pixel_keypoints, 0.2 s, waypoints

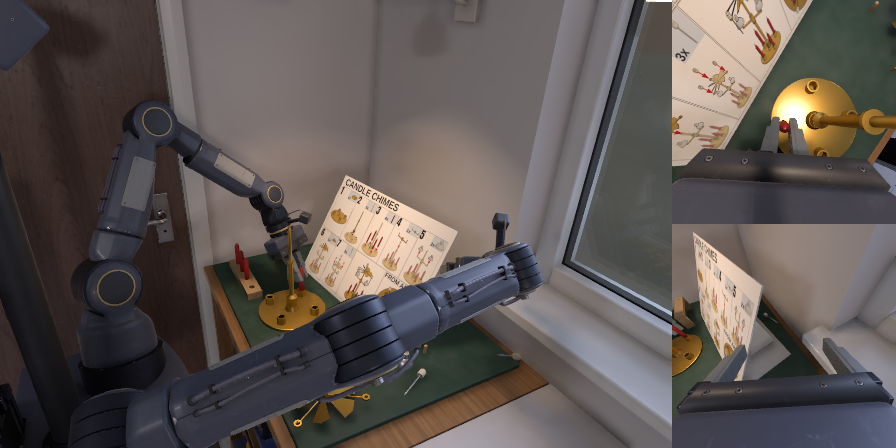R 285 97 933, 0 11 99, 100 2 -1, 110. L -92 134 1166, 37 91 20, -51 38 -77, 12. Base. Camera 717, 2 -90 -44

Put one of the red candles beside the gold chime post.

R655567500 L446513500459581495469569504 B500500500
